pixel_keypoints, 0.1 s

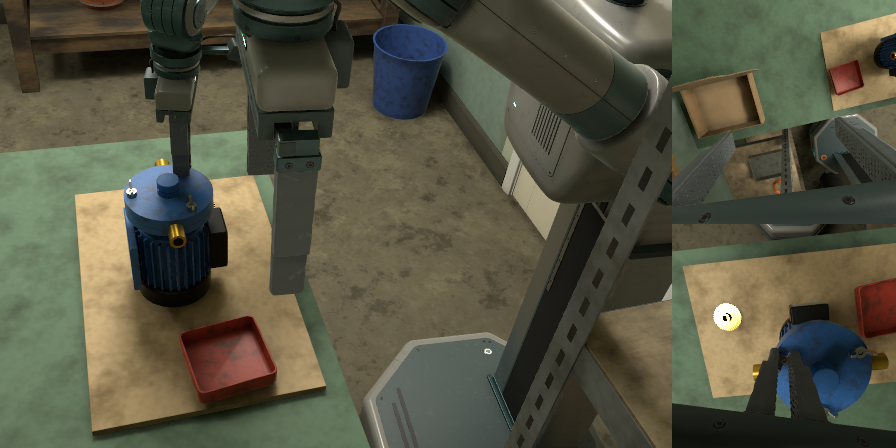R -238 -94 1150, -10 74 66, 5 67 -74, 13. L -49 -8 584, -9 74 67, -20 -67 72, 128. Camera 1761, 9 -74 -66

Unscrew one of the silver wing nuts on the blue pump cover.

R343310500343404494350413506 L443287500425399500452586500
